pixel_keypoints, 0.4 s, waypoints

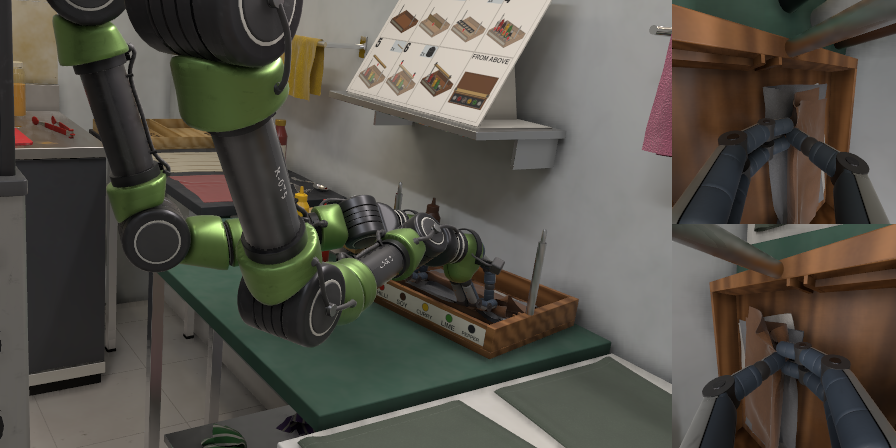R 270 137 1324, 46 70 54, -56 70 -44, 0, tips 0 -7 141, 12 1 144, -12 3 144. L 161 93 1438, 30 63 72, 73 -64 25, 0, tips 0 11 142, 12 1 143, -12 0 145. Base. Camera 532, 10 -95 -28

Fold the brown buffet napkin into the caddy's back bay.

R622547497649608497644621497t500513493i500487493m500490494 L566513499583566499576576499t500486493i500509495m500516491
